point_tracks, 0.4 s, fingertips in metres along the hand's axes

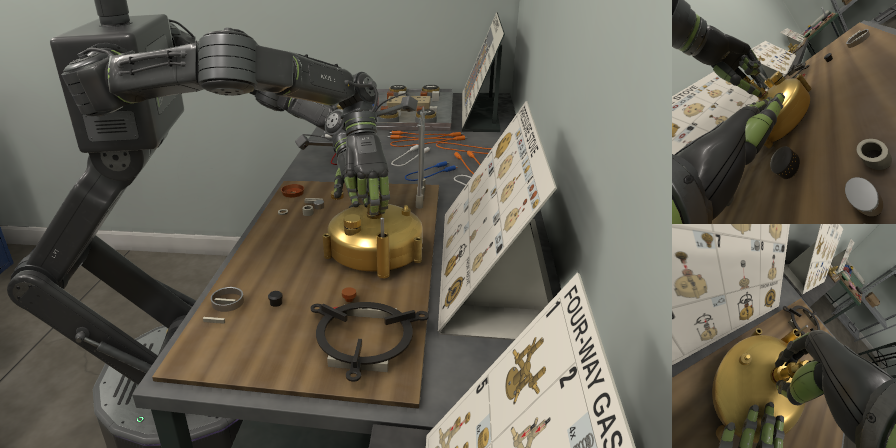R 78 -37 1121, 6 88 46, 11 46 -88, 17, tips 8 30 123, 24 60 124, 5 65 125, -10 42 56, -22 42 51. L 41 -28 1279, 13 99 10, -15 -8 99, 30, tips 55 -104 74, 27 -143 98, 4 -154 102, -18 -145 98, -40 -123 85. Base. Camera 601, -5 -88 -46
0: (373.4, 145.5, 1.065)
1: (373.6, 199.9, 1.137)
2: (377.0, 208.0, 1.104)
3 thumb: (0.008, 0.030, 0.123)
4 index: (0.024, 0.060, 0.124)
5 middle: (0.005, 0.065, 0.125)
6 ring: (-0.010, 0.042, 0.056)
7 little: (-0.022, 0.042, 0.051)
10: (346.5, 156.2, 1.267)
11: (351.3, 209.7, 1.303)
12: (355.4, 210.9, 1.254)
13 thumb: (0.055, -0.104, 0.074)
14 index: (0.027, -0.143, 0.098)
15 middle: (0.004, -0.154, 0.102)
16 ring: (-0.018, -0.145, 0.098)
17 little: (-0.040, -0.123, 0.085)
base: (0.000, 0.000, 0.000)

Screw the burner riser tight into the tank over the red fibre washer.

0: (373.9, 145.7, 1.065)
1: (374.4, 202.0, 1.130)
2: (376.8, 206.3, 1.112)
3 thumb: (0.023, 0.062, 0.109)
4 index: (0.021, 0.049, 0.120)
5 middle: (0.005, 0.046, 0.116)
6 ring: (-0.010, 0.043, 0.056)
10: (346.9, 156.6, 1.266)
11: (352.5, 210.3, 1.292)
12: (354.9, 211.1, 1.264)
14 index: (0.027, -0.144, 0.096)
15 middle: (0.005, -0.125, 0.124)
16 ring: (-0.018, -0.144, 0.097)
